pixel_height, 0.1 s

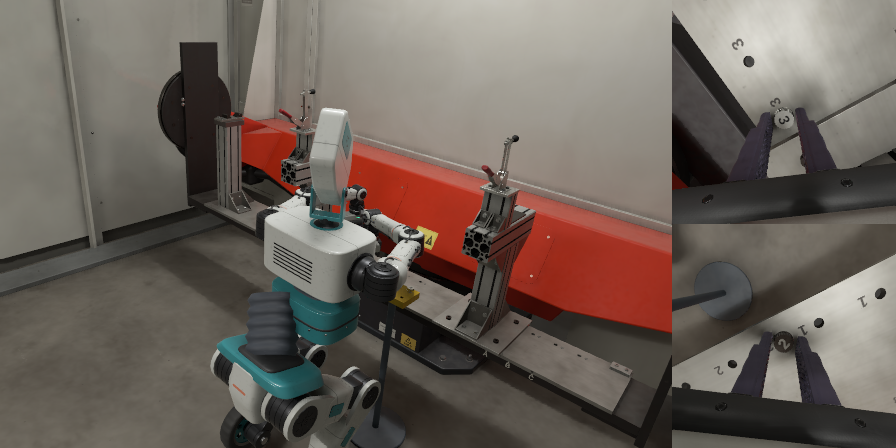R 196 1009 1776, 0 100 0, -22 0 98, 30. L 150 1010 2039, 0 100 0, -91 0 -42, 30. Base. Camera 1043, 3 41 91, 100 -7 0

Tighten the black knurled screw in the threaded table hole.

R365275030500445500500 L352246030500445500500 B500500500
